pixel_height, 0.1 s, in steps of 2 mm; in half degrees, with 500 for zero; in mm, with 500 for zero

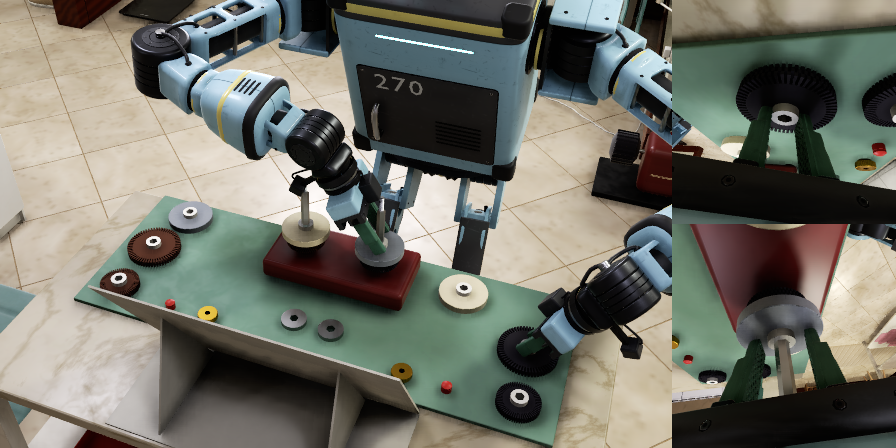R 70 849 967, 49 87 -7, 16 -1 99, 40. L 300 922 805, -39 86 32, -65 -2 -76, 24. Camera 1819, 0 65 76, 100 0 0

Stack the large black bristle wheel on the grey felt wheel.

R375231491 L531337453500501500476
